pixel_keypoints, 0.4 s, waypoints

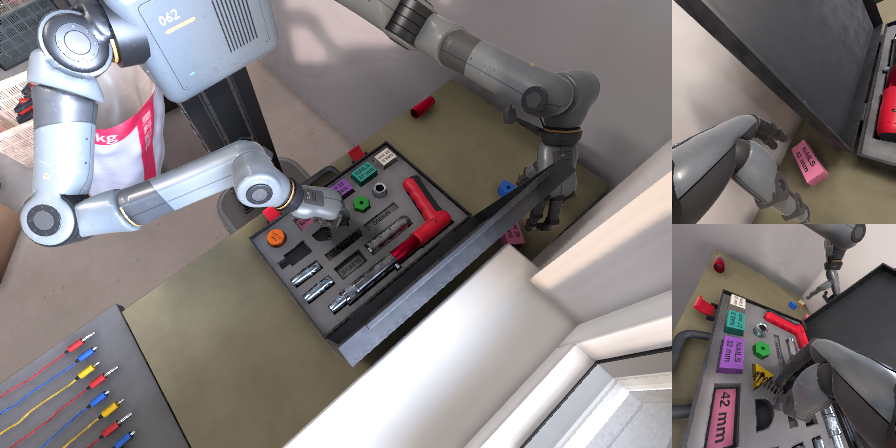R -20 -11 776, 7 45 89, 99 -10 -3, 10, tips 16 34 124, 25 60 125, 6 60 124, -14 42 56. L 400 -44 739, 5 45 89, -5 -89 45, 89, tips 16 6 124, 28 -100 125, 6 -100 125, -13 -40 67. Base. Camera 758, -7 -45 -89

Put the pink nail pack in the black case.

R518432507515476508524481503t502516495i499491497m500493497r500500500 L711447507678462504693527508t500500500i500501500m500500500r500499499 B500500500
